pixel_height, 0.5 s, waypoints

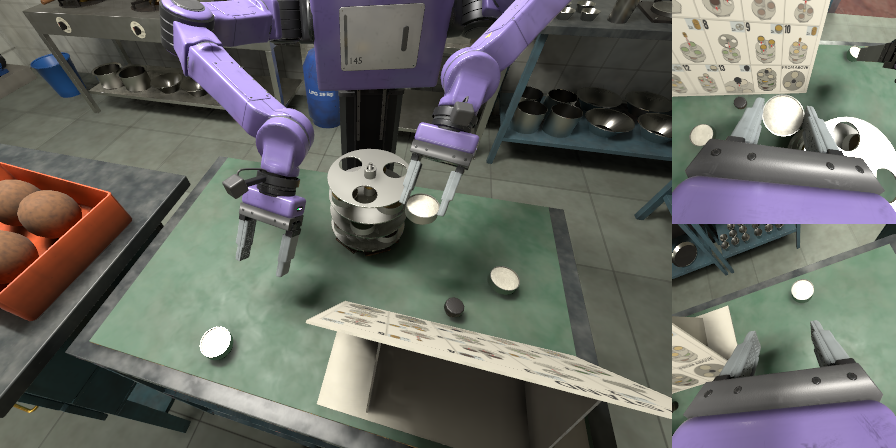R -148 455 292, -27 77 -58, -91 0 42, 72. L 131 395 361, -33 71 -63, -88 0 47, 54. Camera 613, -4 78 63, 100 5 0

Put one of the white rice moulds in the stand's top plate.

R211315112491477502500 L368168243500525500490
